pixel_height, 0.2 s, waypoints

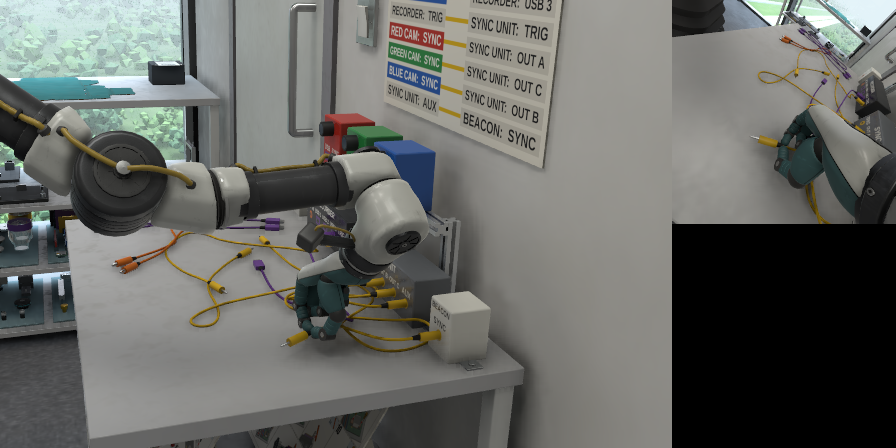R -16 477 954, -12 99 -8, -54 0 84, 0, tips 18 36 106, 19 51 108, 6 45 63, -10 43 56, -22 41 51. Base. Camera 494, 1 31 95, 100 -3 0

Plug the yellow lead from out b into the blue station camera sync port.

R317322033503531501500t500506497i501494496m500500500r499500500l501499501 B500500500
